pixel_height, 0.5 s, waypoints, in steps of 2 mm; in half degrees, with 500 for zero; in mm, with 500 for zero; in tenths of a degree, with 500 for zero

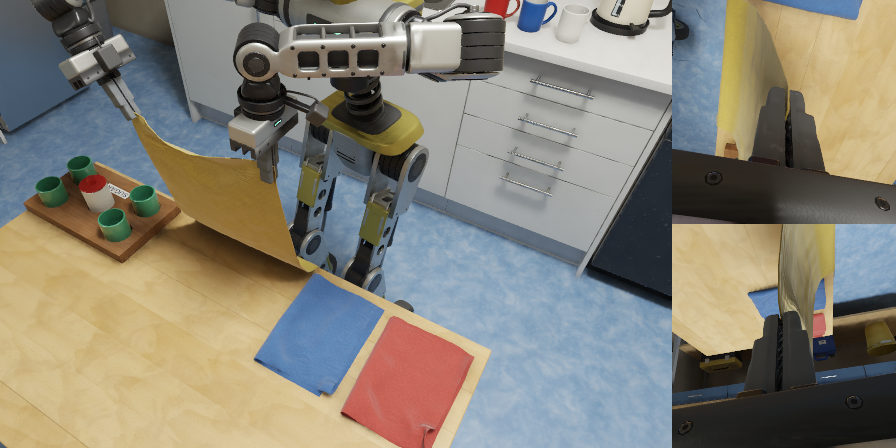R -366 540 793, 42 87 -27, 51 3 86, 2. L -103 549 636, -2 100 -1, -51 -2 -86, 2. Base. Camera 1691, 1 72 69, 100 -1 0

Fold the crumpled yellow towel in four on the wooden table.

R140082595502500498499 L280140590501500498499 B500500500
